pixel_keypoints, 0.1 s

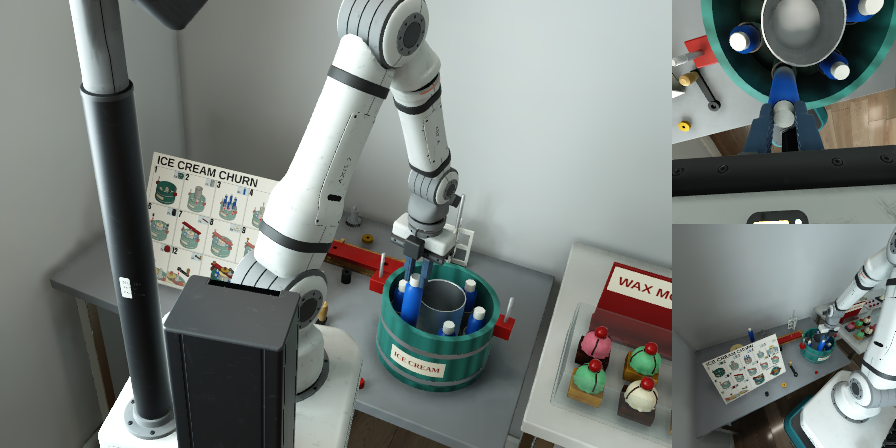R 156 104 1339, -6 80 59, 81 39 -44, 21. Base. Camera 1852, 6 -80 -59

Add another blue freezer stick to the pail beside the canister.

R585517508570584507585595509 B500500500
